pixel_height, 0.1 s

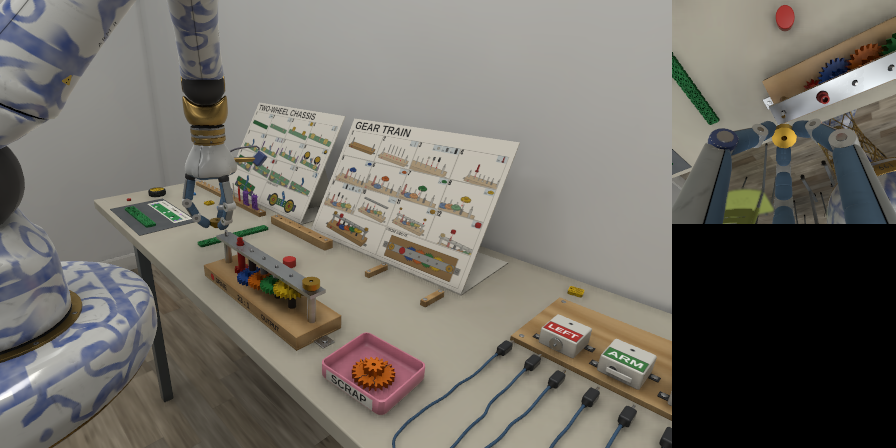R -228 299 773, -1 100 0, -23 0 -97, 22, tips 0 -19 146, 17 10 146, -16 9 146. Base. Camera 415, 0 37 93, 100 -1 0

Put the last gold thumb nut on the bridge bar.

R218219115500500500485t500508497i491493495m507495497 B500500500
